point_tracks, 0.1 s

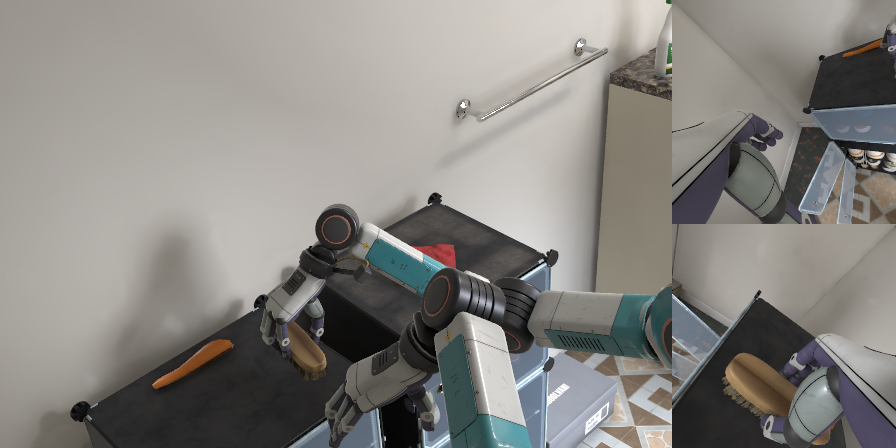R -67 208 1507, 6 85 52, -85 32 -42, 40, tips 15 15 122, 21 70 124, 4 71 123, -12 71 120, -27 73 108. L 57 250 1106, 10 84 54, 99 -6 -11, 93, tips 15 10 122, 21 -103 119, 4 -105 123, -13 -106 119, -28 -102 98. Camera 1057, -10 -84 -54
0: (289.6, 287.3, 1.445)
1: (311.0, 338.1, 1.520)
2: (280.2, 351.4, 1.494)
3: (0.015, 0.015, 0.122)
4: (0.021, 0.070, 0.124)
5: (0.004, 0.071, 0.123)
6: (-0.012, 0.071, 0.120)
7: (-0.027, 0.073, 0.108)
10: (372.9, 349.5, 1.041)
11: (426.1, 420.9, 1.100)
12: (335.9, 423.7, 1.112)
13: (0.015, 0.010, 0.122)
14: (0.021, -0.103, 0.119)
15: (0.004, -0.105, 0.123)
16: (-0.013, -0.106, 0.119)
17: (-0.028, -0.102, 0.098)

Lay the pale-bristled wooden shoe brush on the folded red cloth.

0: (297.4, 269.5, 1.450)
1: (315.1, 322.9, 1.521)
2: (291.0, 331.7, 1.504)
3: (0.016, 0.039, 0.116)
4: (0.020, 0.054, 0.119)
5: (0.004, 0.064, 0.122)
6: (-0.012, 0.069, 0.118)
10: (372.9, 349.4, 1.042)
11: (426.0, 420.8, 1.100)
12: (335.9, 423.6, 1.112)
